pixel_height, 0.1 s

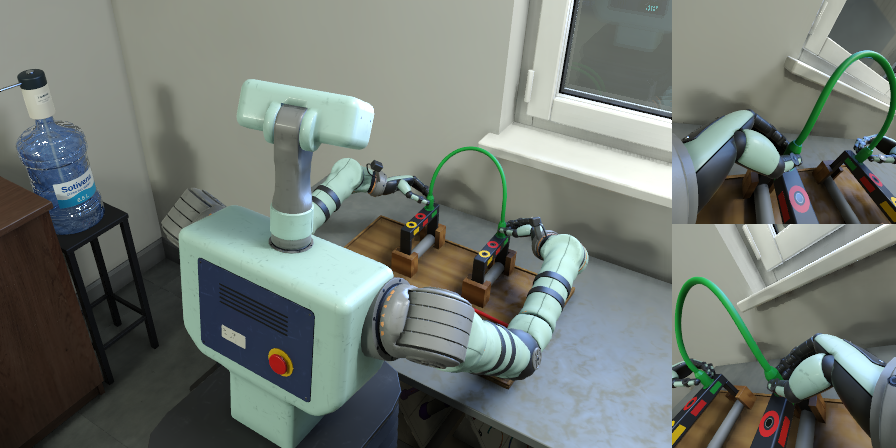R 359 942 1296, -77 34 54, 59 7 80, 10, tips 14 28 104, 16 50 105, 4 51 105. L 195 940 1416, 74 37 -57, -58 -8 -81, 11, tips 16 -28 104, 13 -52 105, 3 -51 104. Base. Camera 1092, -2 58 82, 100 3 0

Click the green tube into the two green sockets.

R504232138499500500490t502530484i501479490m500489495 L427200152499500500489t505471485i503520492m501509497 B500500500
